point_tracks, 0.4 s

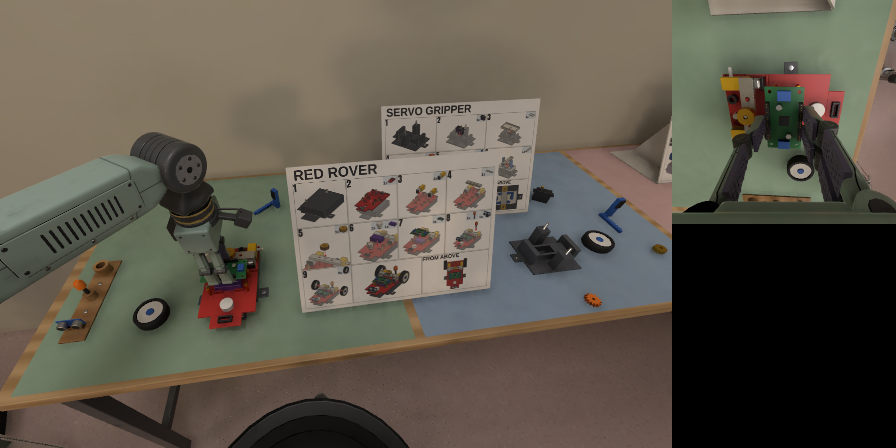R -227 81 581, -1 67 74, 13 74 -66, 45. Base. Head -8 45. Camera 573, 0 -71 -71
0: (200.0, 223.4, 0.492)
1: (222.2, 250.7, 0.603)
2: (217.9, 278.1, 0.560)
base: (0.000, 0.000, 0.000)
head: (-0.139, 0.784)

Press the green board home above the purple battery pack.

0: (204.7, 233.7, 0.510)
1: (225.2, 260.7, 0.616)
2: (221.9, 282.9, 0.581)
